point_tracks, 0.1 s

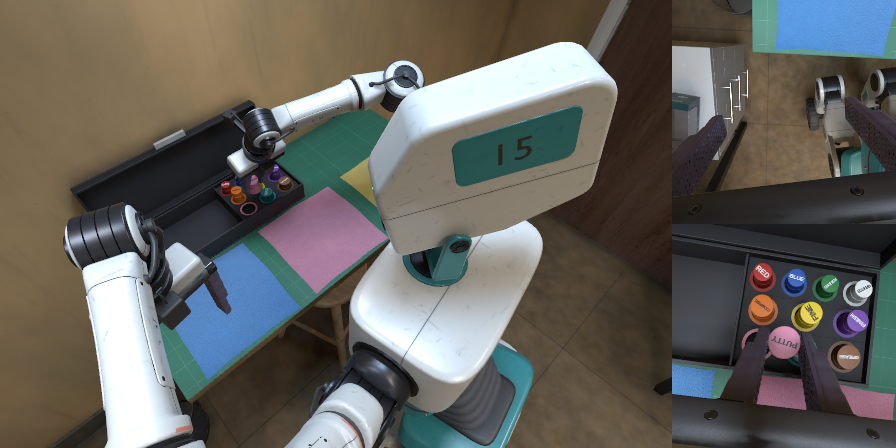R -214 -108 1028, -26 31 91, 74 -54 40, 32. L -221 174 604, 2 61 79, 60 -64 48, 128. Base. Camera 1646, -2 -61 -79
0: (255.1, 159.2, 0.918)
1: (243.1, 185.9, 1.017)
2: (259.9, 175.7, 1.038)
10: (158.9, 301.7, 0.509)
11: (223.9, 302.3, 0.640)
12: (147.2, 379.0, 0.568)
base: (0.000, 0.000, 0.000)

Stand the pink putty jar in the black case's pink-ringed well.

0: (247.8, 170.3, 0.918)
1: (237.1, 195.3, 1.018)
2: (252.1, 186.1, 1.036)
10: (158.8, 301.9, 0.509)
11: (223.9, 302.3, 0.639)
12: (147.2, 379.0, 0.568)
